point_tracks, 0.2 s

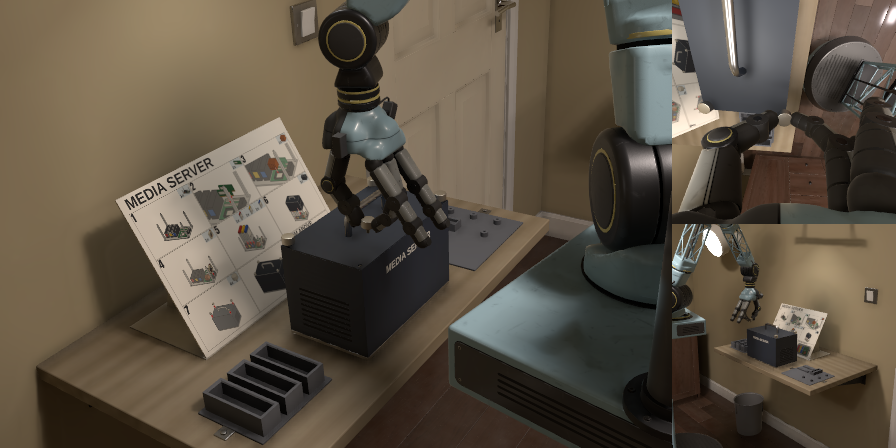R 47 -12 1201, 8 88 46, 84 19 -51, 14, tips 0 -19 174, 30 109 170, 0 18 177, -30 109 170. Base. Camera 796, -8 -88 -46
0: (360.9, 140.8, 1.146)
1: (356.6, 213.0, 1.210)
2: (375.7, 217.1, 1.193)
3: (0.000, -0.019, 0.174)
4: (0.030, 0.109, 0.170)
5: (0.000, 0.018, 0.177)
6: (-0.030, 0.109, 0.170)
base: (0.000, 0.000, 0.000)

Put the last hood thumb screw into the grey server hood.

0: (355.1, 155.4, 1.142)
1: (354.0, 228.5, 1.200)
2: (366.0, 230.5, 1.192)
3: (0.000, 0.017, 0.153)
5: (0.000, -0.038, 0.137)
